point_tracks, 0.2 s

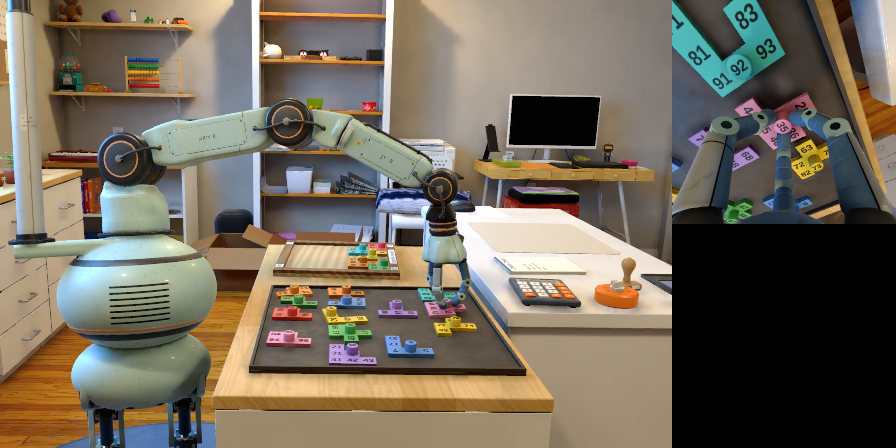R 241 167 1359, 8 98 18, 48 12 -87, 19, tips 0 -19 147, 14 8 147, -15 8 147. Base. Camera 1197, 2 -98 -21
0: (443.0, 245.9, 1.337)
1: (439.8, 297.3, 1.376)
2: (451.2, 301.5, 1.343)
3: (0.000, -0.019, 0.147)
4: (0.014, 0.008, 0.147)
5: (-0.015, 0.008, 0.147)
base: (0.000, 0.000, 0.000)

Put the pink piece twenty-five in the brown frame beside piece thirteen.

0: (443.5, 237.7, 1.334)
1: (442.7, 290.4, 1.365)
2: (449.1, 292.6, 1.346)
3: (0.000, -0.012, 0.144)
4: (0.008, 0.005, 0.143)
5: (-0.010, 0.005, 0.144)
